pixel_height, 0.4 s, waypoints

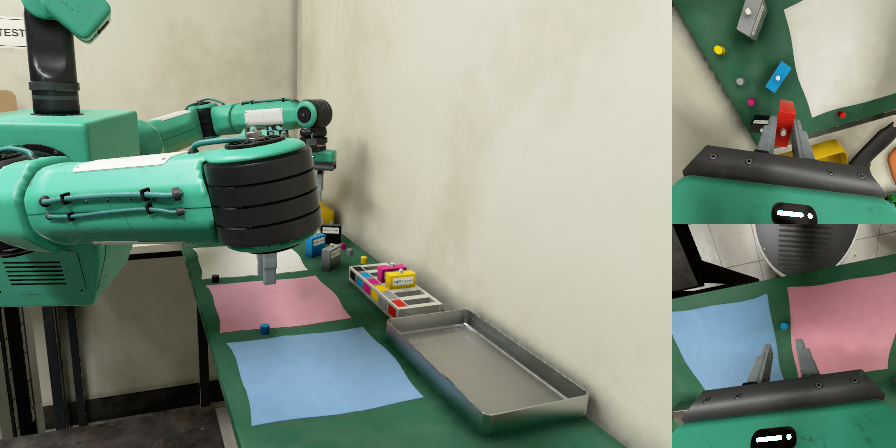R -110 317 892, 0 100 0, -34 0 94, 34. L -54 289 1394, -1 100 1, -98 -1 18, 21. Base. Camera 428, 1 25 97, 100 -2 0

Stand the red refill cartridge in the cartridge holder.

R265272111 L341209140500541500495 B500500500
